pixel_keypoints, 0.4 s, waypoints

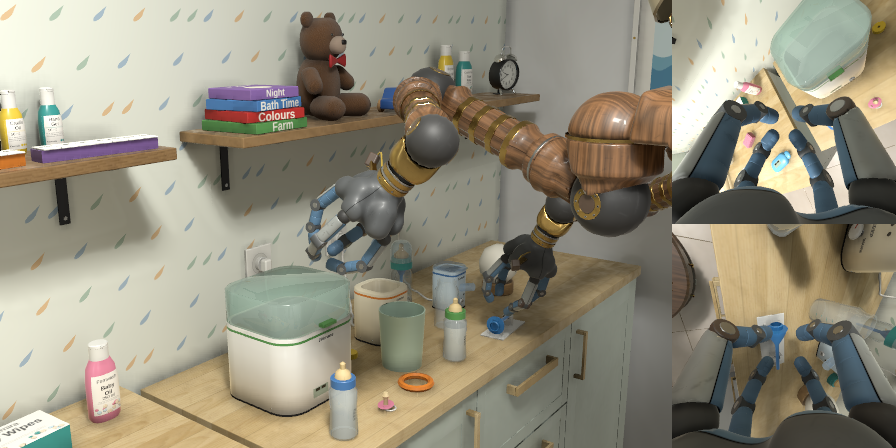R 407 182 1801, -36 80 48, -10 -55 83, 54, tips 0 -36 179, 37 0 179, 0 37 179, -37 0 179. L -20 48 1292, -60 62 51, 55 -14 82, 34, tips 0 29 176, 24 0 174, 0 -24 174, -24 0 174. Base. Camera 1561, -2 -97 -24

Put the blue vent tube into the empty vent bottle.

R689557502671630500661599503t500500500i500500500m500500500r500500500 L530474500499535505476545495t500506503i511500504m500489504r489500504 B500500500
